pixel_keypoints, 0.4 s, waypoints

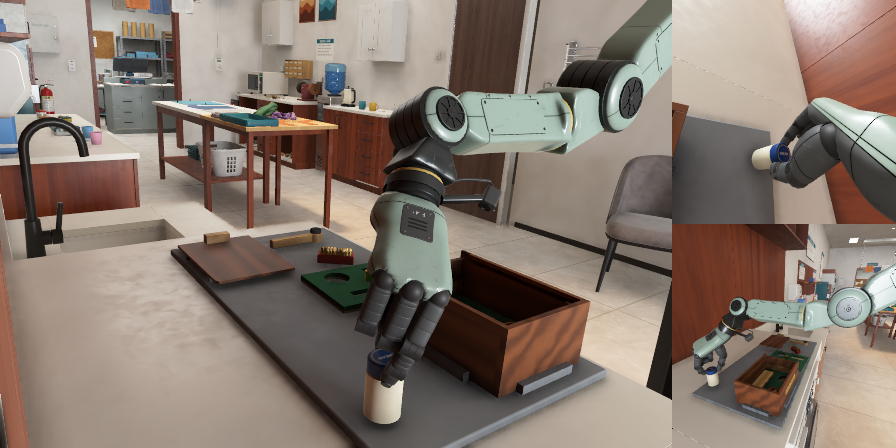R 54 137 545, -30 92 26, 0 28 -96, 18, tips 20 30 149, 20 81 150, 8 52 79, -14 49 71. Base. Camera 371, 4 -96 -28

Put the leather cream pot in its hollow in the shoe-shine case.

R606432497563588484567601509t501511498i501488497m500501497r500501497 B500500500
